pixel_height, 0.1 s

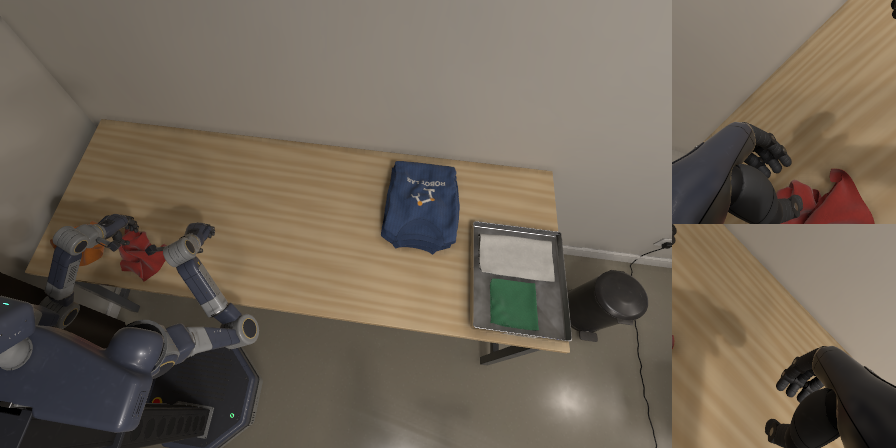R -474 1248 511, -1 100 0, -6 0 100, 34, tips 15 22 124, 21 71 125, 4 72 125, -12 72 122, -27 74 109. L -723 1248 540, 0 100 0, -29 0 -96, 34, tips 15 -23 125, 21 -71 125, 4 -72 125, -13 -72 121, -28 -73 109. Base. Camera 1460, -1 91 42, 100 1 0

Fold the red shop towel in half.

R200242213500500500501t500500500i500500500m500500500l500500500 L129235213500500500501t500500500i500500500m500500500r500500500l500500500 B498532500
